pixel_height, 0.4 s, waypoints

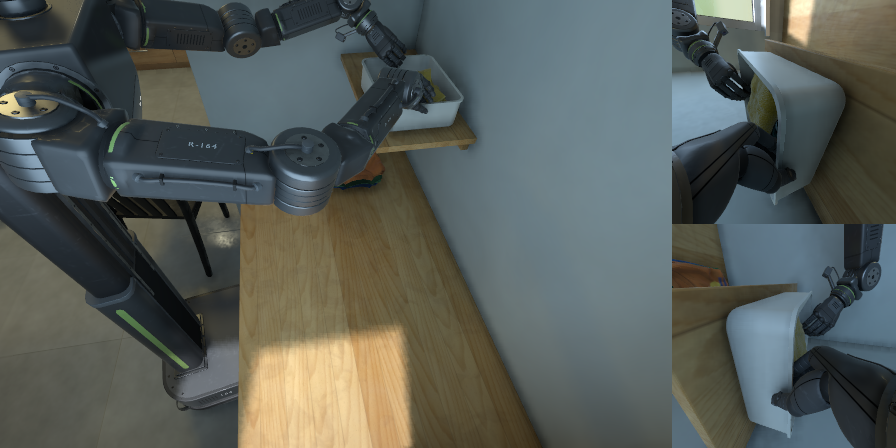R 217 443 710, 72 66 20, -22 -5 97, 0, tips 13 35 104, 18 45 105, 4 46 105, -11 46 103, -24 43 92. L 177 444 944, 69 66 29, -29 -12 95, 0, tips 13 -35 104, 18 -47 105, 3 -46 104, -10 -46 102, -23 -45 92. Base. Camera 864, 1 78 62, 100 -2 0

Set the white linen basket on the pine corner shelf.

R422109418500500500500t501520491i498490495m500494496r500497499l500500500 L394063416500500500500t501483492i500505498m500507496r500503499l500501500 B500500500
